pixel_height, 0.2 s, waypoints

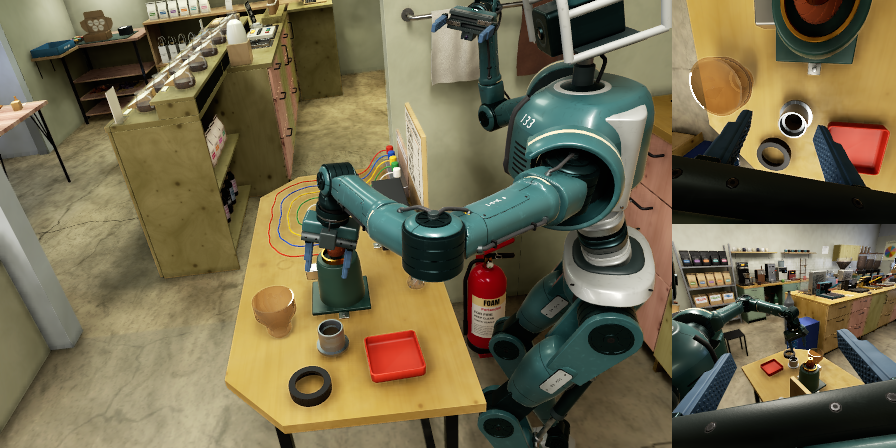R 267 277 1321, -53 7 -85, -84 -21 50, 110. L -96 625 879, -22 97 2, 96 22 -17, 67. Base. Camera 798, -6 51 86, 99 12 0

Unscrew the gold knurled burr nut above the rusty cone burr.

R457031521 L326257187490550496500 B500500500
